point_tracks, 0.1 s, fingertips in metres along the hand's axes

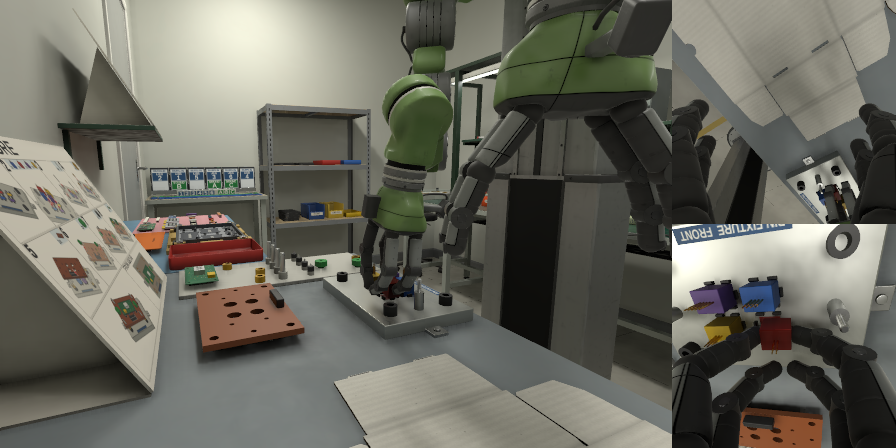R 72 90 559, -14 95 28, 32 31 -90, 20, tips 18 -24 146, 18 12 146, -18 10 146, -18 -10 147. L 165 9 277, 1 99 16, -98 -2 19, 126, tips 18 74 147, 18 -74 147, -18 -74 147, -18 74 147. Base. Camera 228, -1 -99 -16
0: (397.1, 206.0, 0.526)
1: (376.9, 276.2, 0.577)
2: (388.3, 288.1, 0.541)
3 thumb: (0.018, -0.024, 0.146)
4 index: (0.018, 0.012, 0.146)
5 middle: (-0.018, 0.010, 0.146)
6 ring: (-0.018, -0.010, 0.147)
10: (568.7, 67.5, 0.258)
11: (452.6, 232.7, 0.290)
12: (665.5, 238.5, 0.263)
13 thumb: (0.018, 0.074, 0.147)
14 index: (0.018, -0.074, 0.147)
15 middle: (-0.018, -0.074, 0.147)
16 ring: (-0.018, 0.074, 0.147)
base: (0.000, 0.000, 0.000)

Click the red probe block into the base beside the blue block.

0: (396.7, 209.6, 0.527)
1: (378.7, 281.4, 0.572)
2: (385.7, 289.0, 0.549)
3 thumb: (0.018, -0.006, 0.140)
4 index: (0.018, -0.009, 0.136)
5 middle: (-0.018, 0.010, 0.147)
10: (568.7, 67.6, 0.258)
11: (452.7, 232.7, 0.291)
12: (665.5, 238.5, 0.263)
